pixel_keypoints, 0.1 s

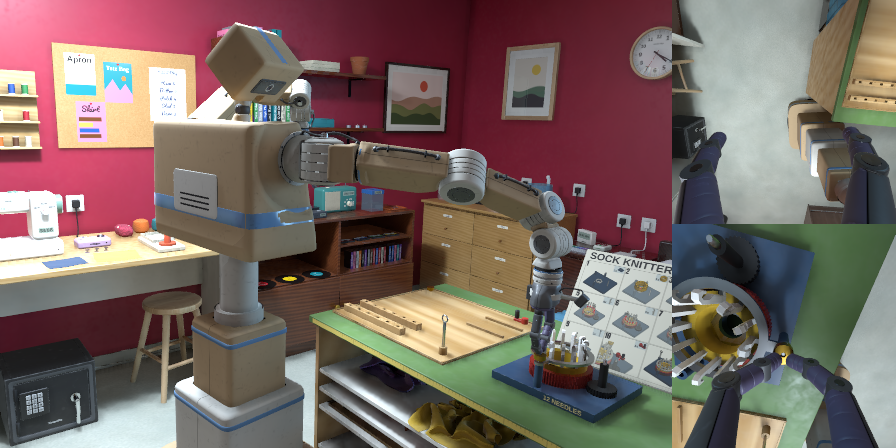R 452 270 1221, -2 98 19, -66 13 -74, 3, tips 0 -10 146, 0 10 146. L -124 -144 1892, -3 98 19, 71 15 -69, 126, tips 0 75 146, 0 -74 147. Base. Camera 1380, 2 -98 -19

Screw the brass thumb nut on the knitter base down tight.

R707604500701678505702685496i500501501 L464383500 B500500500
